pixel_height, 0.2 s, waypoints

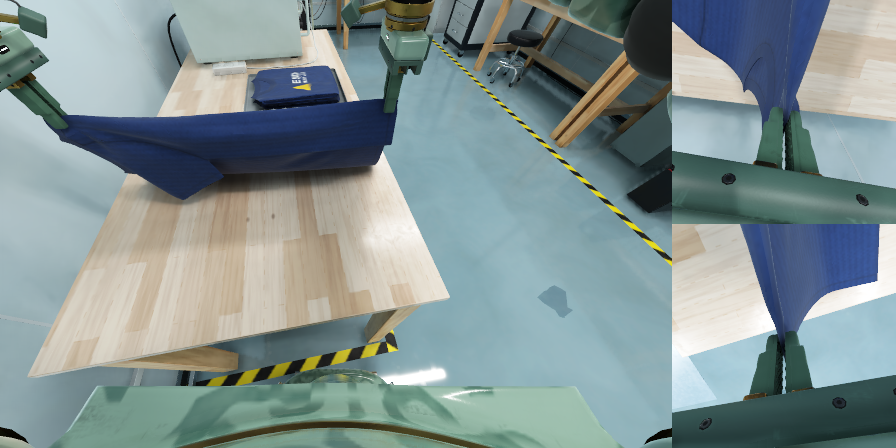R 105 233 450, -1 100 0, -8 0 100, 5. L -514 233 395, 0 100 0, 8 0 -100, 5. Base. Head 0 56. Camera 483, 0 82 57, 100 0 0

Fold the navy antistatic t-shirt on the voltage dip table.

R388103251500500500502 L058118250500500500501 B500500500
